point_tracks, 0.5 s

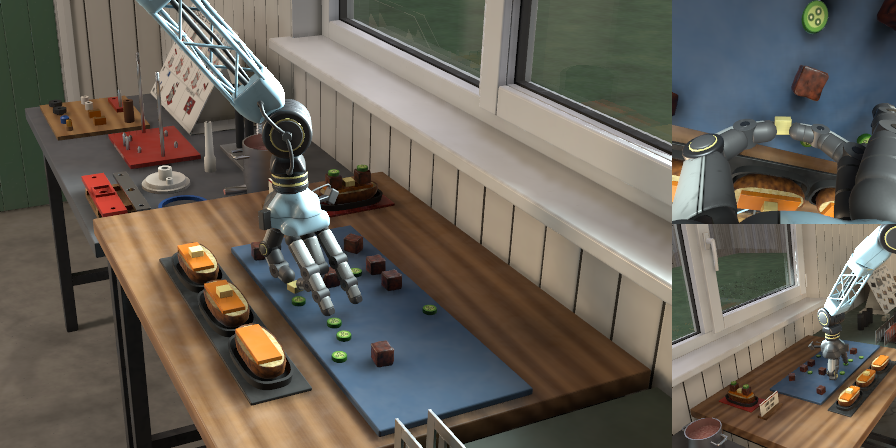R -68 104 1643, 4 93 36, 66 25 -71, 15, tips 0 -21 157, 30 116 164, 0 17 159, -30 117 164. Base. Camera 800, 0 -91 -42
0: (291.4, 218.4, 1.599)
1: (288.9, 280.7, 1.655)
2: (301.7, 286.6, 1.631)
3: (0.000, -0.021, 0.157)
4: (0.030, 0.116, 0.164)
5: (0.000, 0.017, 0.159)
6: (-0.030, 0.117, 0.164)
base: (0.000, 0.000, 0.000)

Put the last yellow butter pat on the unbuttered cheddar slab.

0: (284.8, 213.2, 1.555)
1: (284.9, 278.5, 1.606)
2: (294.2, 281.2, 1.595)
3: (0.000, -0.017, 0.156)
4: (0.030, 0.101, 0.174)
5: (0.000, 0.011, 0.158)
6: (-0.030, 0.101, 0.174)
